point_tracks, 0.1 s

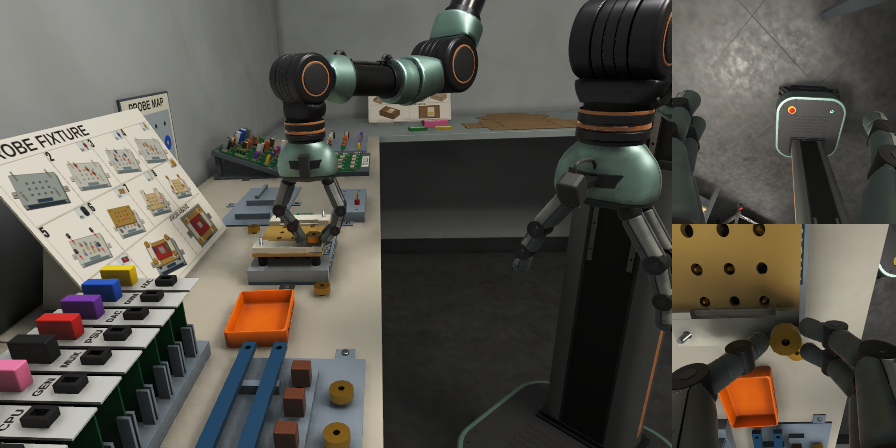R -37 13 736, 5 94 35, 100 -3 -7, 25, tips 0 -21 145, 12 20 147, -12 21 147. L 260 61 475, 5 94 35, -61 -25 75, 126, tips 0 75 145, 12 -74 147, -12 -74 147. Base. Camera 348, -5 -94 -35
0: (306.2, 157.0, 0.695)
1: (298.0, 231.6, 0.738)
2: (325.7, 230.7, 0.735)
3: (0.000, -0.021, 0.145)
4: (0.012, 0.020, 0.147)
5: (-0.012, 0.021, 0.147)
10: (605.4, 167.9, 0.433)
11: (522.5, 260.0, 0.530)
12: (669.5, 309.3, 0.420)
13: (0.000, 0.075, 0.145)
14: (0.012, -0.074, 0.147)
15: (-0.012, -0.074, 0.147)
base: (0.000, 0.000, 0.000)

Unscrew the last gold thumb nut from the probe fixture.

0: (306.3, 156.8, 0.696)
1: (300.4, 228.8, 0.749)
2: (323.9, 233.0, 0.726)
4: (0.012, 0.021, 0.147)
10: (605.3, 167.8, 0.434)
11: (522.4, 260.0, 0.530)
12: (669.4, 309.2, 0.420)
